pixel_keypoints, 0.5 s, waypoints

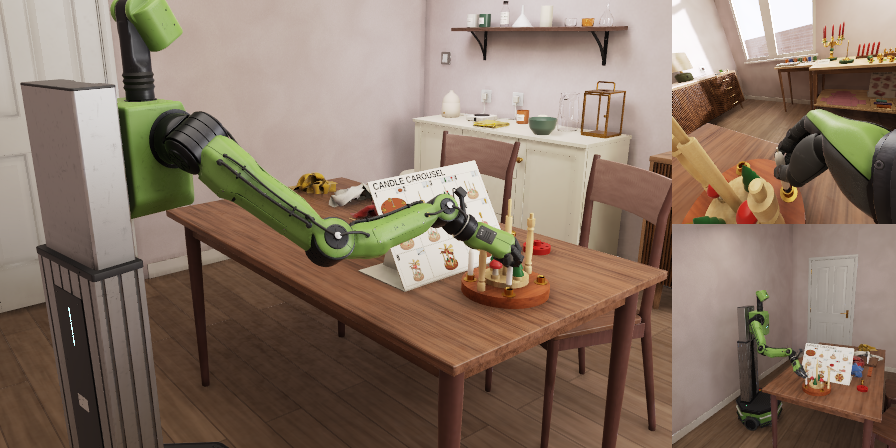R 415 83 1553, 48 56 68, 74 16 -65, 7, tips 14 35 124, 23 57 126, 6 57 125, -10 44 55. Base. Camera 672, -2 -95 -30

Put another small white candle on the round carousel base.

R656516501667556499675558503t502511497i499493497m500497499r500500500 B500500500
